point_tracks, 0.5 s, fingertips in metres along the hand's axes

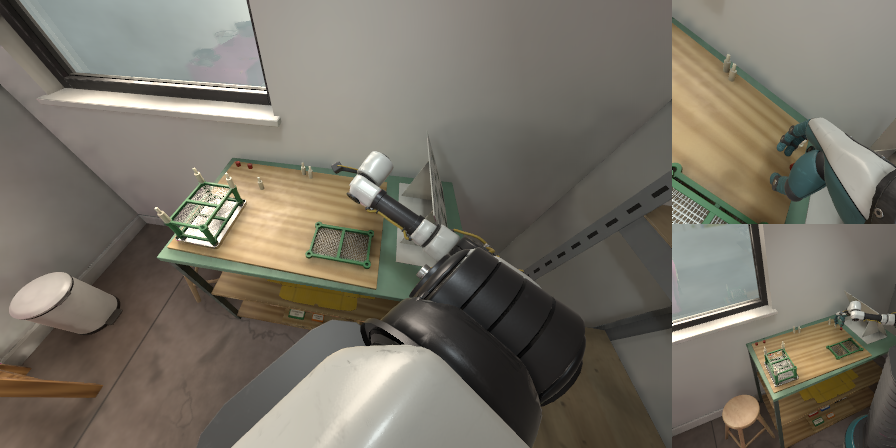R 83 -106 798, -9 61 79, 10 -78 62, 33, tips 15 23 124, 24 70 125, 7 71 125, -10 41 66, -22 39 59. Base. Head -40 52. Camera 705, 0 -62 -79
0: (364.6, 165.7, 0.704)
1: (357.9, 198.4, 0.782)
2: (358.5, 188.1, 0.814)
3 thumb: (0.015, 0.023, 0.124)
4 index: (0.024, 0.070, 0.125)
5 middle: (0.007, 0.071, 0.125)
6 ring: (-0.010, 0.041, 0.066)
7 little: (-0.022, 0.039, 0.059)
base: (0.000, 0.000, 0.000)
head: (-0.699, 0.899)

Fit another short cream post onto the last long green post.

0: (379.9, 156.5, 0.788)
1: (372.4, 186.4, 0.868)
2: (376.8, 178.2, 0.898)
4 index: (0.024, 0.071, 0.125)
5 middle: (0.006, 0.071, 0.125)
6 ring: (-0.010, 0.040, 0.066)
7 little: (-0.021, 0.039, 0.060)
